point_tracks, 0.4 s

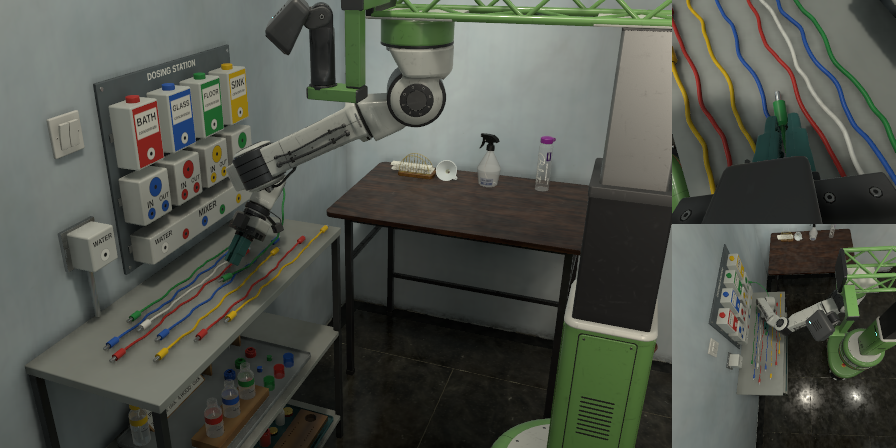R -269 91 1772, -42 89 -15, -75 -25 61, 10. Base. Camera 842, -2 -91 -40
0: (252.4, 217.1, 1.791)
1: (235.8, 259.6, 1.763)
2: (228.2, 256.4, 1.781)
base: (0.000, 0.000, 0.000)

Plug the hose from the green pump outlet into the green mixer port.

0: (254.7, 219.6, 1.797)
1: (238.2, 262.0, 1.769)
2: (230.7, 258.8, 1.787)
